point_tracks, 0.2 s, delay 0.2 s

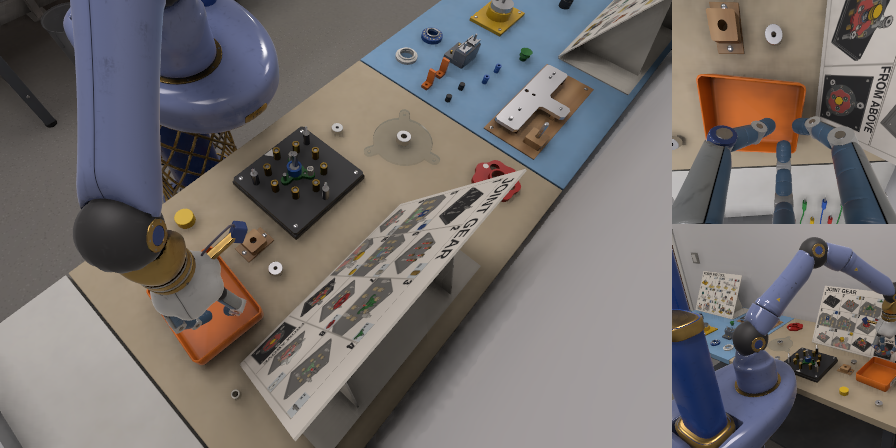R -180 122 577, 6 45 89, 29 84 -45, 23, tips 0 -20 147, 17 10 147, -17 9 146. Base. Camera 1517, 3 -47 -88
0: (180.9, 278.3, 0.470)
1: (212.3, 291.4, 0.586)
2: (216.7, 318.3, 0.567)
3: (0.000, -0.020, 0.147)
4: (0.017, 0.010, 0.147)
5: (-0.017, 0.009, 0.146)
base: (0.000, 0.000, 0.000)

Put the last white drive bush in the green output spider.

0: (169.8, 364.2, 0.444)
1: (208.1, 358.9, 0.561)
2: (211.6, 389.9, 0.542)
3: (0.000, -0.019, 0.147)
4: (0.016, 0.010, 0.147)
